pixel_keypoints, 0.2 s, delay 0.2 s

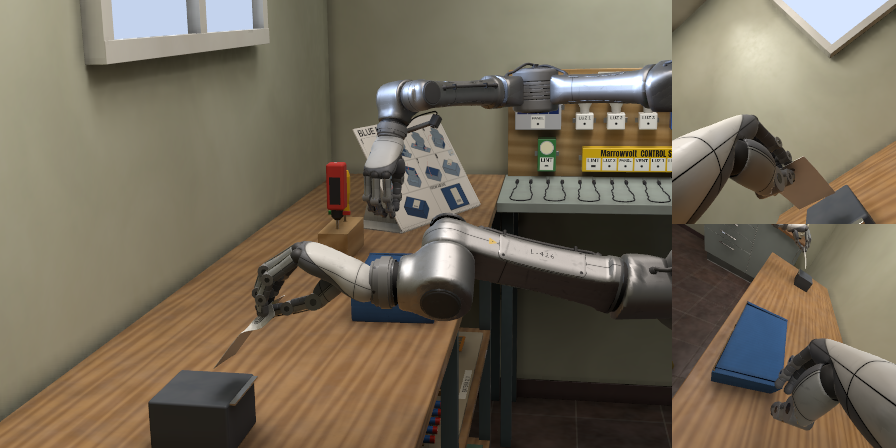R 117 -34 2050, 12 93 35, -49 36 -79, 19, tips 16 33 134, 25 68 136, 7 69 135, -11 69 132. L -85 107 1281, -75 59 30, 63 78 4, 0, tips 18 -44 133, 25 -55 135, 6 -58 134, -11 -52 130. Base. Camera 566, -3 -98 -21

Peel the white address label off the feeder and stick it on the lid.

R548397497558473499548485496t500500500i500500500m500500500r500501500 L504537510442624509432607509t499491497i499506498m500503499r500500500 B500500500
